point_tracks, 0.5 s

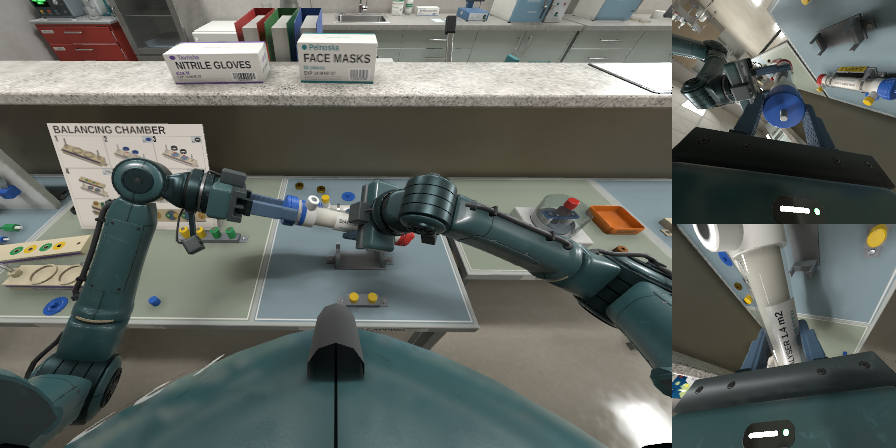R 30 0 498, -41 11 91, -12 98 -18, 39. L -88 -25 438, 90 18 40, -34 -28 90, 53. Base. Head 0 48. Camera 573, 0 -67 -74
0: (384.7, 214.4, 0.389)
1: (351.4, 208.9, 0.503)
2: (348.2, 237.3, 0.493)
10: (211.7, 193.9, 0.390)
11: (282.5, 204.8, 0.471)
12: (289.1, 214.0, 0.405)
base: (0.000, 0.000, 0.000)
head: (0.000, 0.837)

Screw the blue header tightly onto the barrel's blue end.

0: (385.1, 213.8, 0.389)
1: (351.4, 210.8, 0.502)
2: (348.5, 234.4, 0.493)
10: (212.0, 194.0, 0.390)
11: (288.6, 190.8, 0.444)
12: (282.9, 227.7, 0.433)
head: (-0.003, 0.836)
